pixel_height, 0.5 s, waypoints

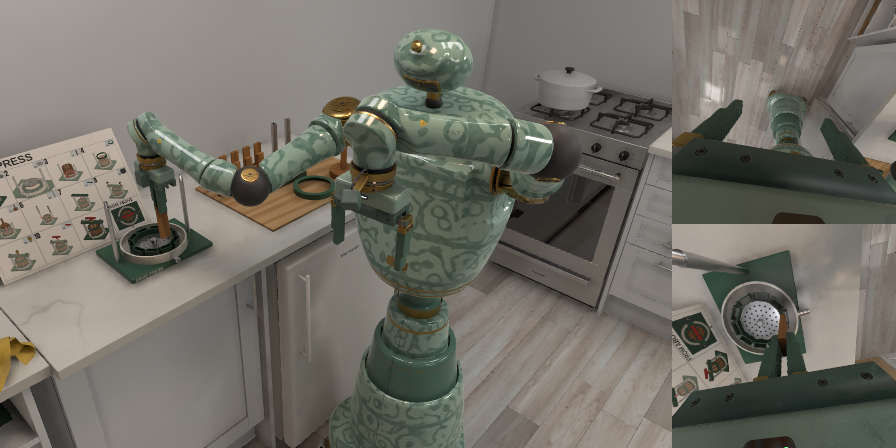R -437 730 1269, 1 100 1, 73 0 -68, 9. L 62 515 769, 0 100 0, -79 0 61, 110. Base. Camera 894, 1 52 85, 100 -2 0

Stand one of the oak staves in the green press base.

R159213144498501500491 L368248379 B500500500
